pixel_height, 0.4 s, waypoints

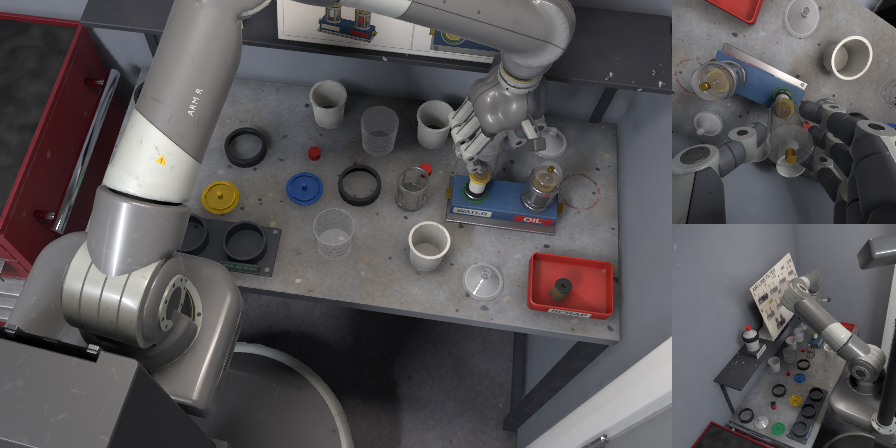R 241 1004 640, -4 100 0, -97 -4 -24, 43, tips 0 -30 176, 30 24 177, 0 36 179, -30 24 177. Base. Camera 1199, -1 90 45, 100 1 0

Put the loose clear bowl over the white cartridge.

R489154166499500502485t500509498i500500500m500485497r500500500 B500500500
